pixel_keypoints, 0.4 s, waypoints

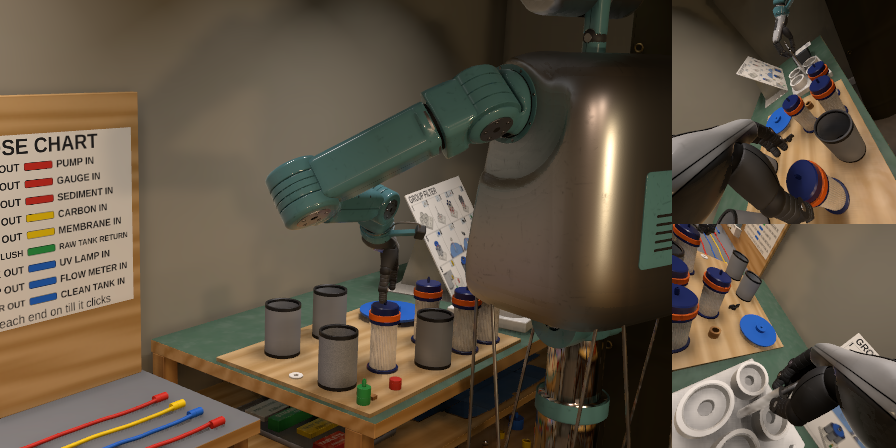R 412 61 2121, -2 98 21, -98 -6 20, 7, tips 15 36 123, 24 59 125, 6 57 124. L 99 131 1727, -3 98 20, -17 20 -97, 77, tips 15 -1 124, 24 -92 125, 6 -93 125. Base. Camera 658, 3 -98 -21

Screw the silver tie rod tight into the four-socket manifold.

R670464499669536497664534502t503516494i499492497m500494497 L551509500546608498551586501t500500500i500500500m500500500 B500500500
